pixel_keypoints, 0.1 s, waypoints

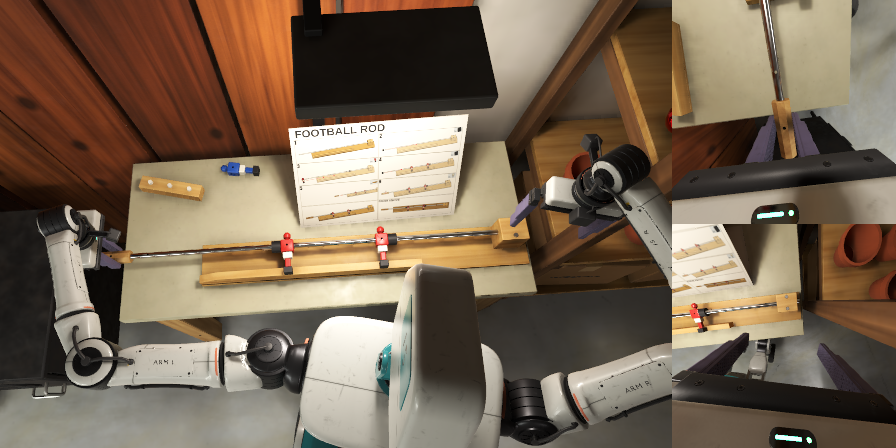R 436 3 970, 0 34 94, 98 18 -6, 128. L -557 84 1193, 0 34 94, 7 94 -34, 29. Base. Camera 1216, 0 -34 -94

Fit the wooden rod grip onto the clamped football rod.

R738468500 L272526501293557503295536499 B500500500
